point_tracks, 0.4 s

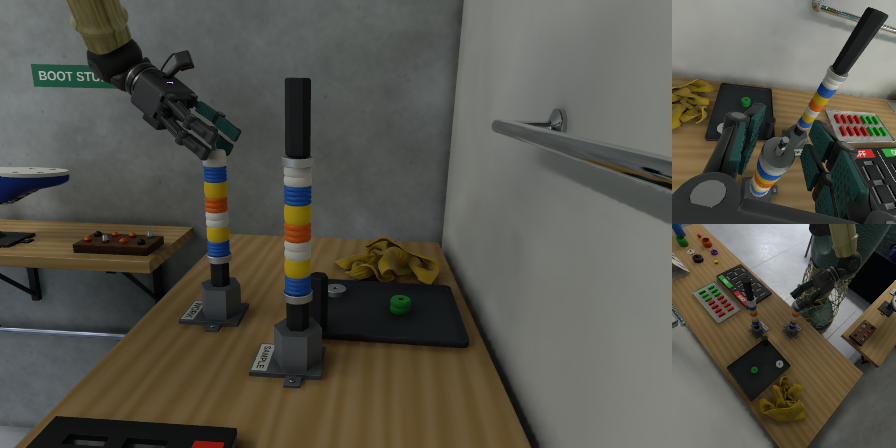R -197 -138 766, 77 62 -13, -35 25 -90, 53. Base. Camera 404, 2 -96 -28
0: (161.7, 95.8, 0.782)
1: (227.2, 136.9, 0.799)
2: (201.3, 140.8, 0.733)
base: (0.000, 0.000, 0.000)

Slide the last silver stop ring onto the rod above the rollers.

0: (165.1, 93.8, 0.781)
1: (230.7, 135.1, 0.799)
2: (204.6, 138.9, 0.732)
